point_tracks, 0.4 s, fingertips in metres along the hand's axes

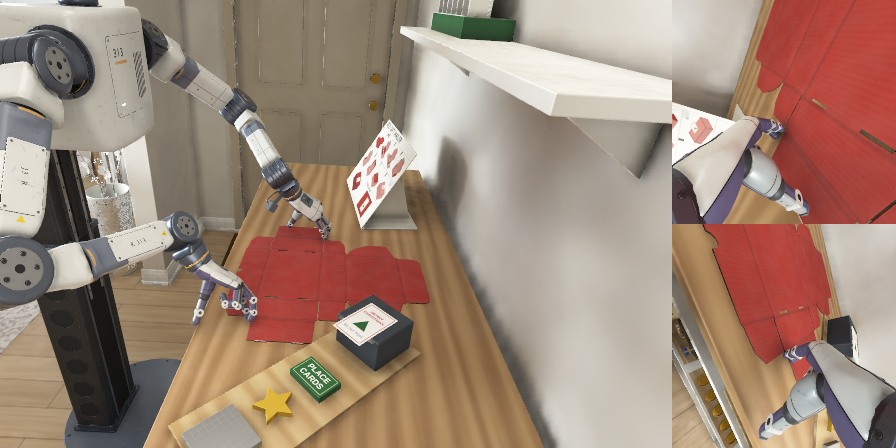R -252 209 955, -4 100 7, 90 0 43, 96, tips 15 -12 123, 23 104 125, 6 106 125, -10 40 66, -22 39 60. L -89 19 1340, -11 63 77, -96 -27 8, 96, tips 15 12 123, 25 -109 123, 6 -106 125, -10 -40 66, -21 -39 60. Camera 1485, 6 -88 -46
0: (223.5, 263.4, 0.947)
1: (195.5, 318.9, 0.931)
2: (248.2, 314.1, 0.980)
3 thumb: (0.015, -0.012, 0.123)
4 index: (0.023, 0.104, 0.125)
5 middle: (0.006, 0.106, 0.125)
6 ring: (-0.010, 0.040, 0.066)
7 little: (-0.022, 0.039, 0.060)
10: (308.8, 203.7, 1.248)
11: (288.9, 224.0, 1.345)
12: (324.2, 233.9, 1.336)
13 thumb: (0.015, 0.012, 0.123)
14 index: (0.025, -0.109, 0.123)
15 middle: (0.006, -0.106, 0.125)
16 ring: (-0.010, -0.040, 0.066)
17 little: (-0.021, -0.039, 0.060)

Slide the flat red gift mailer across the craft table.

0: (212.9, 255.5, 0.975)
1: (189.3, 311.4, 0.952)
2: (238.9, 303.0, 1.017)
4 index: (0.026, 0.108, 0.124)
7 little: (-0.021, 0.039, 0.060)
10: (300.5, 198.3, 1.282)
11: (281.1, 218.3, 1.378)
12: (315.5, 228.1, 1.371)
14 index: (0.026, -0.105, 0.124)
